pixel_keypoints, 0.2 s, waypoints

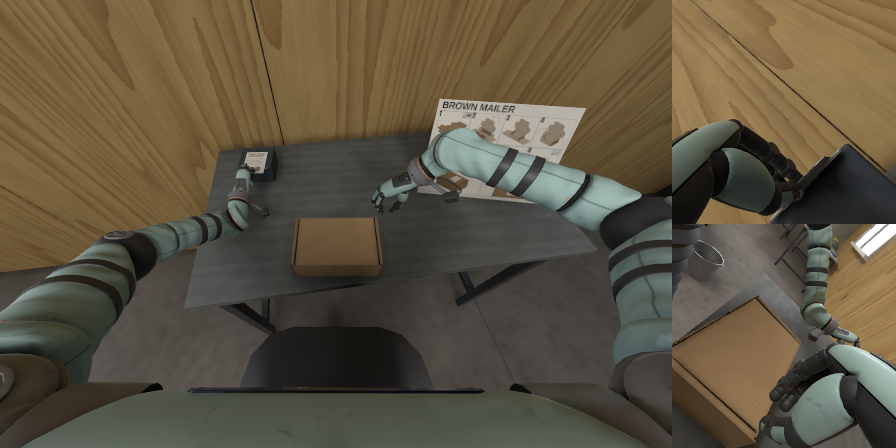R 132 -38 578, 0 55 83, -100 -2 1, 14, tips 12 26 104, 18 52 105, 3 53 105. L -290 -177 772, -3 -45 89, 1 89 45, 0, tips 13 -34 104, 18 -42 105, 3 -44 106. Base. Head 0 53. Camera 1425, 0 -55 -83

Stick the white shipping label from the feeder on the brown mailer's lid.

R560426501554477501544476500t500500500i500500500m500500500 L404437502416427502415419502t503475487i497516492m501511494 B500500500 E500500
